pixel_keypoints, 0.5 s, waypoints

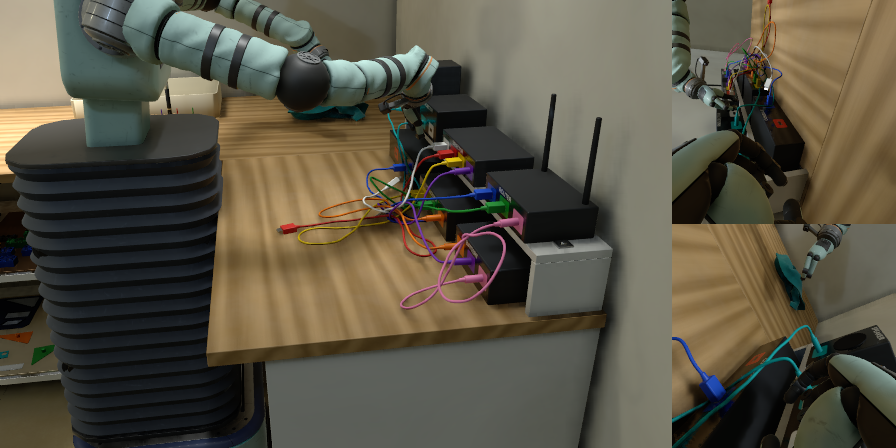R 177 -196 1371, 30 80 52, -14 -50 86, 20, tips 14 16 91, 15 62 92, 5 36 57. L 26 -344 1698, 61 64 46, -23 -41 88, 8, tips 14 -25 90, 15 -54 92, 6 -37 62. Base. Camera 531, -2 -90 -43

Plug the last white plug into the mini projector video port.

R565291499581370502577361498t500503499i499496500m500500505 L481259500507309498510311502t500500500i500500500m500500499 B500500500
